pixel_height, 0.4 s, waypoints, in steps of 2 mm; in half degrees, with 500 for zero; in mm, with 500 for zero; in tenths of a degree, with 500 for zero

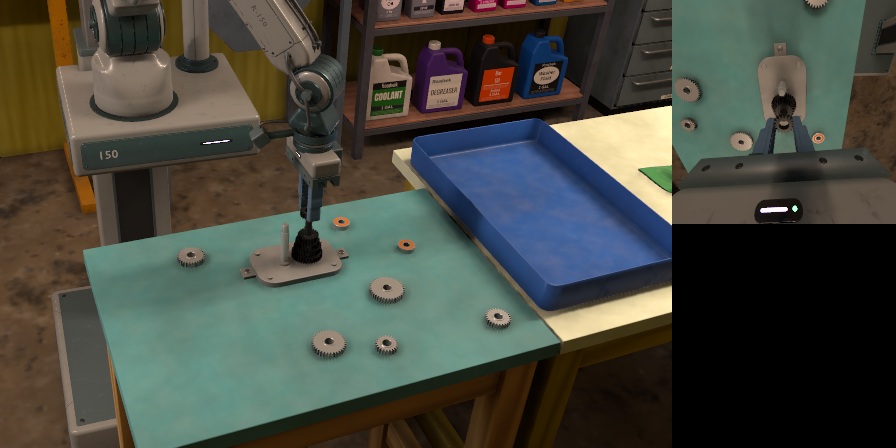R 8 764 1111, 0 100 0, -41 0 91, 24. Base. Camera 1676, 4 58 81, 100 -7 0

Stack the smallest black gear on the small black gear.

R308210454500500500476 B500500500
